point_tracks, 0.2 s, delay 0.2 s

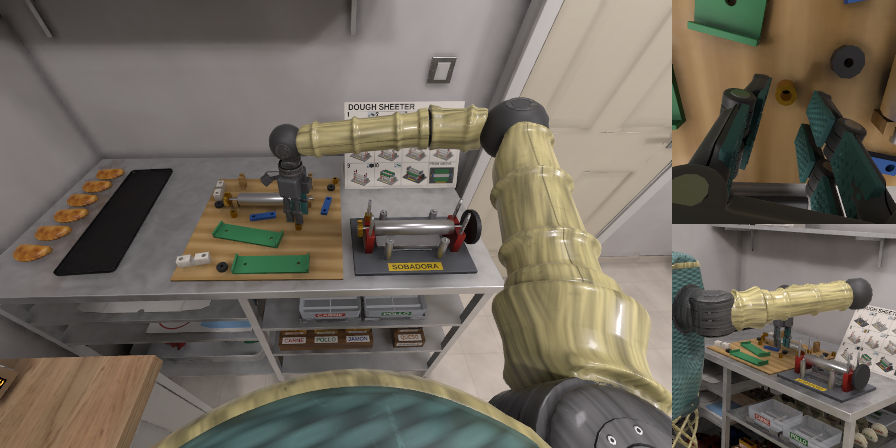R -117 -33 821, 1 71 71, 25 -68 68, 33. Base. Head -19 45. Camera 1498, 0 -70 -71
0: (291.6, 179.4, 0.736)
1: (293.2, 217.9, 0.803)
2: (299.3, 206.4, 0.839)
base: (0.000, 0.000, 0.000)
head: (-0.330, 0.791)

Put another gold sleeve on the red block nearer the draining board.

0: (291.5, 181.9, 0.744)
1: (292.8, 219.8, 0.810)
2: (298.7, 208.4, 0.847)
